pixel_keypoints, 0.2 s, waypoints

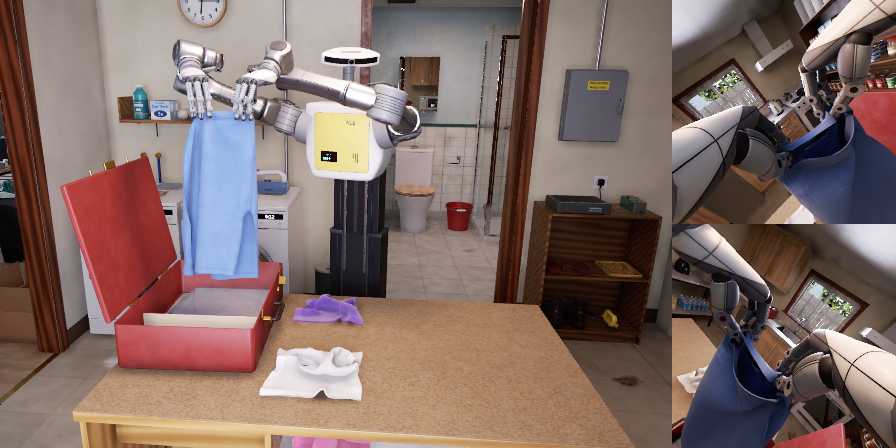R -363 -302 1449, 13 99 -1, 29 -5 -96, 0, tips 19 51 132, 28 64 137, 7 63 138, -12 53 131. L -251 -294 1438, -17 99 0, 36 6 93, 0, tips 19 -53 130, 27 -65 136, 7 -64 136, -11 -57 132. Base. Camera 729, 1 -96 -27

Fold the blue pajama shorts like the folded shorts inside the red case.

R359284499365349505365348505t504534479i492472487m499482491r500500500 L411286501406352505403351505t503472484i494527487m499514493r500500500 B500499500
